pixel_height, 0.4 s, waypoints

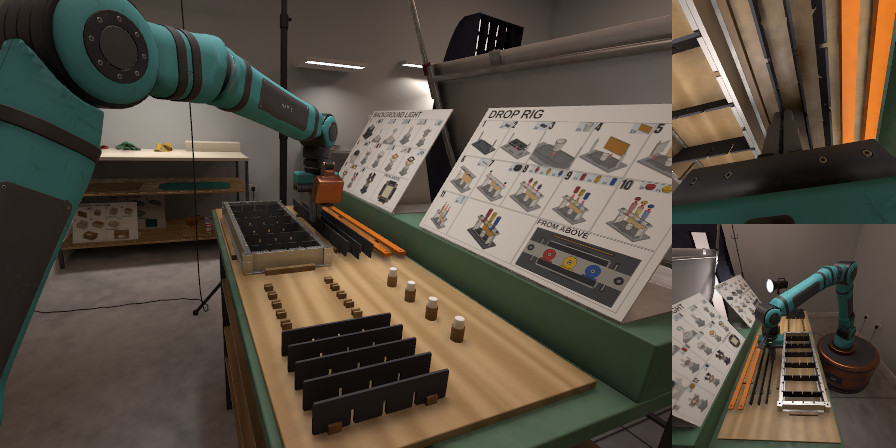R -44 245 918, 0 100 0, 93 0 37, 2. Camera 299, 1 27 96, 100 -5 0

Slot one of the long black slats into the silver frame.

R291198104499499500498
